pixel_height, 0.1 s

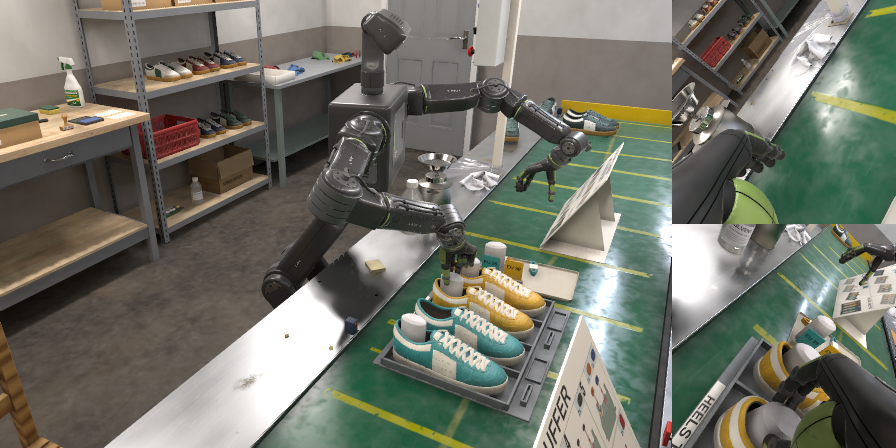R 281 722 1200, 0 100 -2, 51 2 86, 28, tips 16 26 124, 24 68 125, 6 69 125, -10 43 56, -22 42 51. L 657 694 1682, -3 100 -1, 55 1 -83, 94, tips 15 7 124, 21 -101 126, 4 -101 125, -13 -102 121, -28 -99 105. Base. Camera 837, -1 43 90, 100 1 0

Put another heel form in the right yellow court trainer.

R449276113500500500485t500507498i499497500m500497499r500500500l500500500 L536192143500500500501t500500500i500500500m500499500r500500501 B500500500
